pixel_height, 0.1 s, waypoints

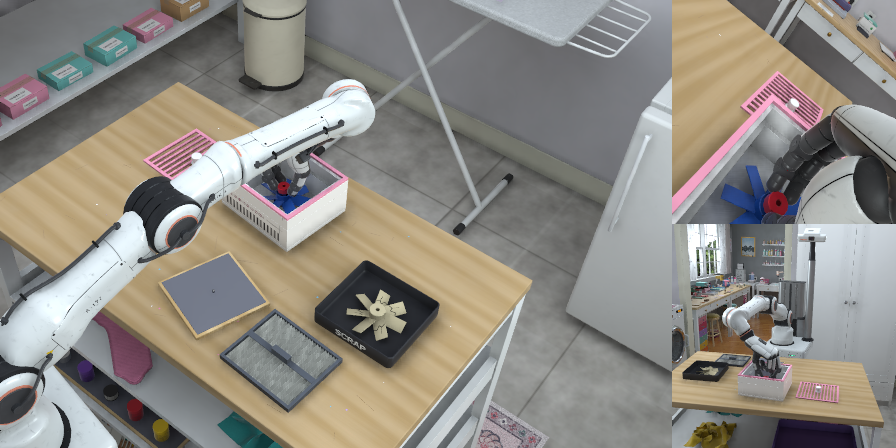R -38 1248 1332, 1 100 0, -79 1 61, 19, tips 21 46 176, 34 87 178, 9 86 177, -14 58 92, -30 56 83. Base. Camera 1318, 4 71 70, 100 -6 0

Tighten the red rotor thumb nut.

R284183071500503500484t501511497i499494498m500495498r500500494l501501496 B500500500
